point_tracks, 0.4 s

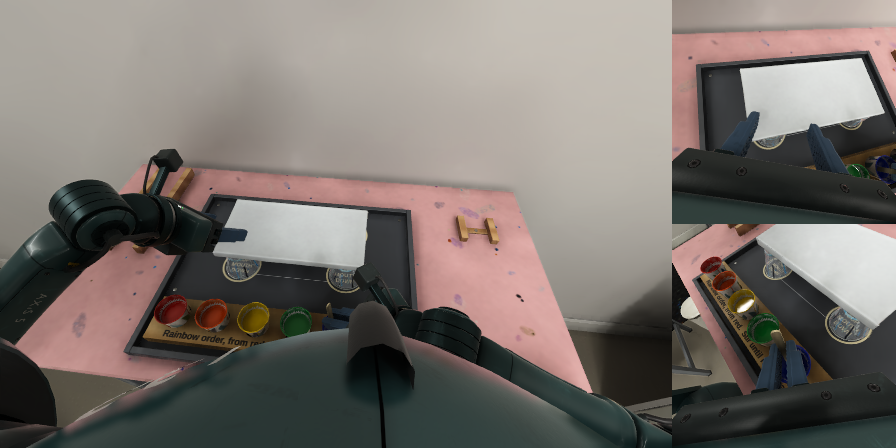R -4 157 480, -59 13 80, 58 -62 53, 8. L -199 5 517, 31 7 95, 87 37 -32, 64. Base. Head 6 50. Camera 554, 0 -64 -77
0: (385.3, 329.9, 0.384)
1: (327.4, 325.2, 0.473)
2: (337.5, 311.5, 0.488)
10: (164.2, 220.7, 0.404)
11: (241.1, 235.1, 0.504)
12: (205.6, 217.4, 0.531)
base: (0.000, 0.000, 0.000)
head: (0.106, 0.872)

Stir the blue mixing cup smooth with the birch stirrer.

0: (399.3, 336.0, 0.379)
1: (339.5, 328.0, 0.470)
2: (346.4, 318.1, 0.480)
10: (164.3, 220.7, 0.404)
11: (241.2, 235.1, 0.504)
12: (205.7, 217.4, 0.531)
head: (0.104, 0.871)
